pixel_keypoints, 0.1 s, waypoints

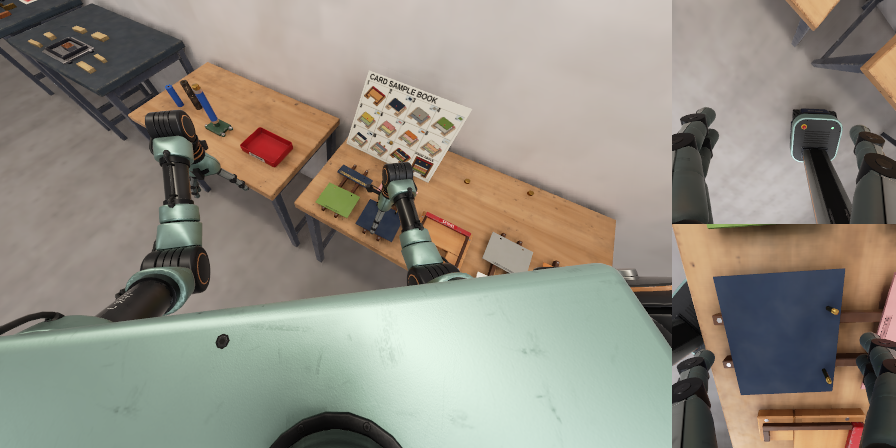R 173 -36 847, 0 44 90, 50 -78 38, 126, tips 0 -78 144, 12 79 143, -12 79 143. L -364 -110 708, 0 44 90, 99 -11 5, 126, tips 0 75 145, 12 -74 147, -12 -74 147. Base. Camera 1660, 0 -44 -90

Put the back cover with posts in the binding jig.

R550463515535510514551466512t500501500i500500500m500500500 L364408501408443501361450501 B500500500
